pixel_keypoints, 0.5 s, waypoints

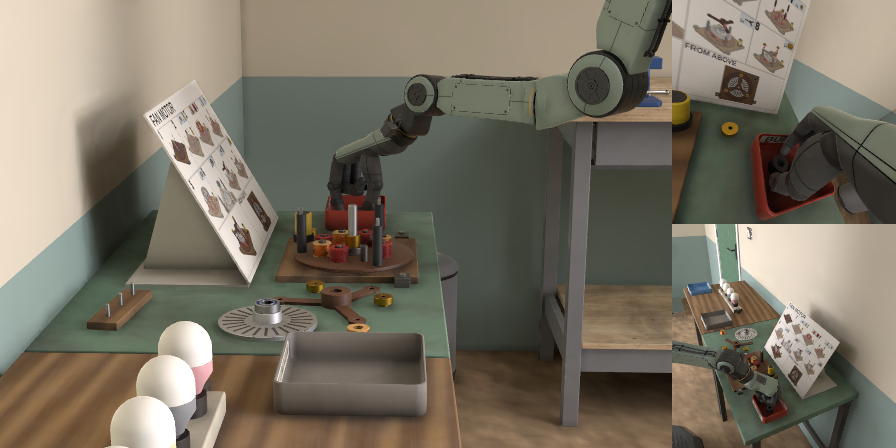R 31 -26 2059, -11 97 22, -79 -22 58, 19, tips 19 29 149, 20 83 151, 8 52 89, -13 49 79. Base. Camera 511, -1 -97 -25

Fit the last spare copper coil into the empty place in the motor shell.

R523331492523430493508425491t500499500i499501499m500500500r500500499 B500500500
